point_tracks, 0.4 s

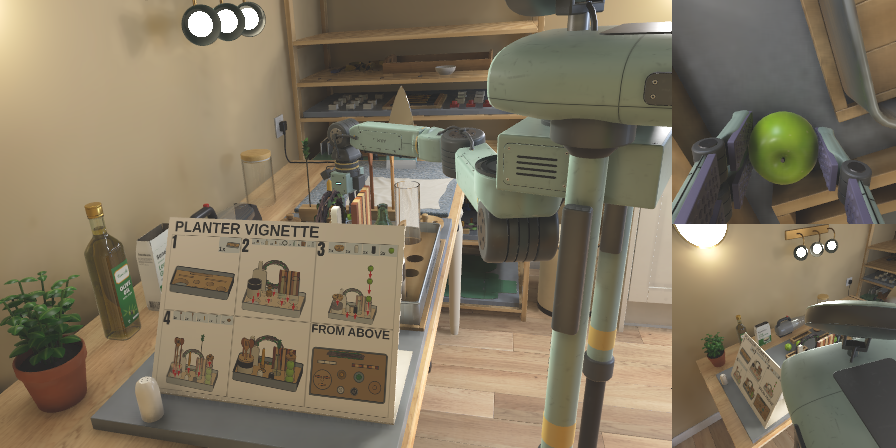R 40 -10 1566, 7 93 37, -59 34 -73, 46. Base. Camera 625, -7 -93 -37
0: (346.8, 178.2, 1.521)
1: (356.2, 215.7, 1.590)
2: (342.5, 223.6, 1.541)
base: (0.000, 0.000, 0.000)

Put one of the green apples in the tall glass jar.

0: (347.8, 178.8, 1.522)
1: (358.8, 215.6, 1.594)
2: (341.9, 224.8, 1.538)
